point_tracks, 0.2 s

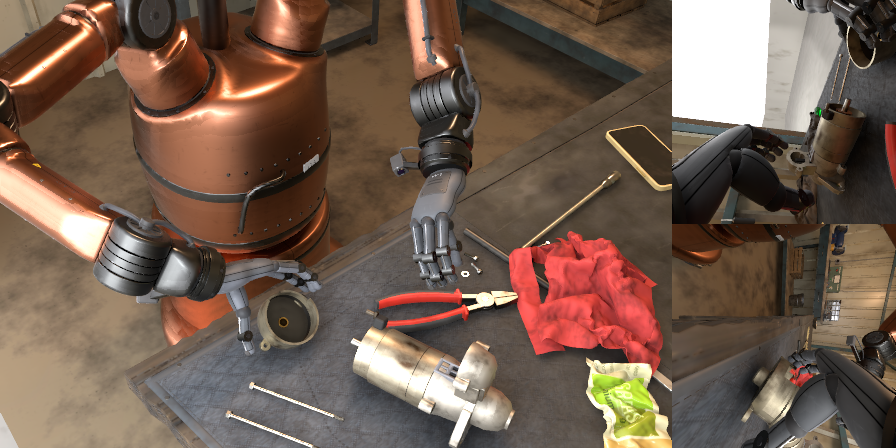R -71 121 905, 54 79 30, 59 -60 54, 81, tips 13 -19 98, 18 98 99, 3 99 100, -11 99 97. L 131 53 838, 29 94 16, 49 -29 82, 58, tips 12 -4 104, 17 -75 105, 4 -75 105, -10 -75 102. Camera 750, 0 -72 -69
0: (225.7, 244.5, 0.869)
1: (254.8, 344.3, 0.878)
2: (303.9, 291.5, 0.932)
3: (0.013, -0.019, 0.098)
4: (0.018, 0.098, 0.099)
5: (0.003, 0.099, 0.100)
6: (-0.011, 0.099, 0.097)
10: (416.9, 171.3, 0.819)
11: (456.0, 256.6, 0.871)
12: (431.8, 279.1, 0.806)
13: (0.012, -0.004, 0.104)
14: (0.017, -0.075, 0.105)
15: (0.004, -0.075, 0.105)
16: (-0.010, -0.075, 0.102)

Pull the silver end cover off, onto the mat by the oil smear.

0: (224.1, 229.9, 0.856)
1: (253.7, 331.4, 0.864)
2: (303.6, 278.6, 0.919)
3: (0.013, -0.020, 0.098)
4: (0.017, 0.099, 0.099)
6: (-0.011, 0.100, 0.096)
10: (416.9, 171.2, 0.819)
11: (456.1, 256.4, 0.871)
12: (431.8, 278.9, 0.806)
13: (0.012, -0.003, 0.104)
14: (0.017, -0.074, 0.105)
16: (-0.010, -0.074, 0.102)
